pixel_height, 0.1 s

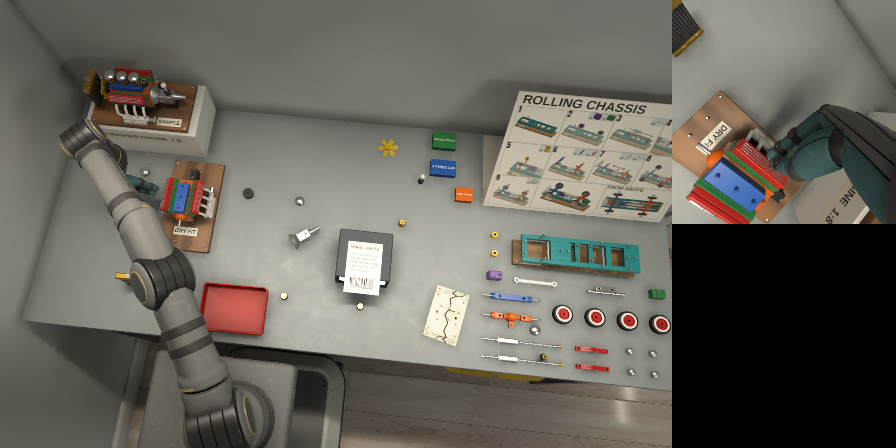R -406 1045 423, 70 71 -7, -70 70 13, 0, tips 11 35 103, 19 41 105, 4 42 105. Base. Camera 1153, 0 95 31, 100 0 0

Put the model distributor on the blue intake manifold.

R151188114500502500500t500499500i501505501m500503500 B500500500
